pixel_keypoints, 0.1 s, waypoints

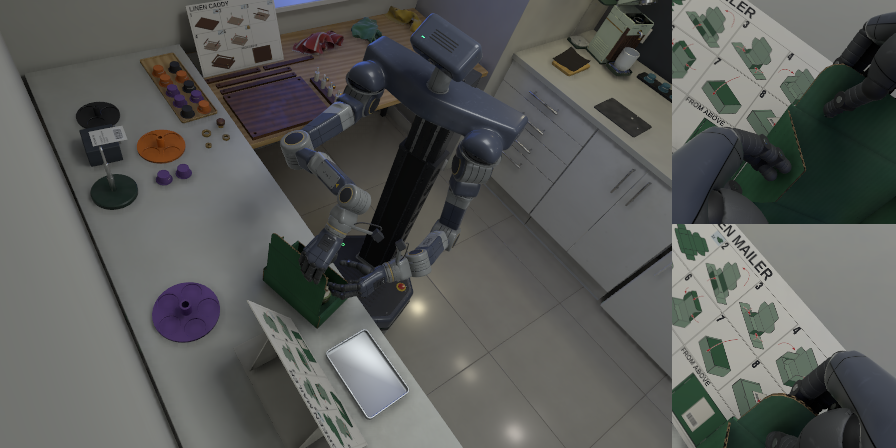R -51 144 1255, -26 69 68, -50 50 -70, 0, tips 16 42 123, 20 54 125, 3 52 124, -12 50 122, -28 51 109. L 6 149 1356, -92 -17 37, 37 -71 60, 75, tips 14 -1 124, 24 -90 126, 6 -92 125, -10 -40 66, -21 -39 59. Base. Camera 1334, 16 -59 -79

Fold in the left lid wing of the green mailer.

R490535500483574502477584498t505536479i499478489m501492495r501493497l501499500 L526580502492553497482589500t500500500i500501500m500500500r500500499l500500500 B500500500
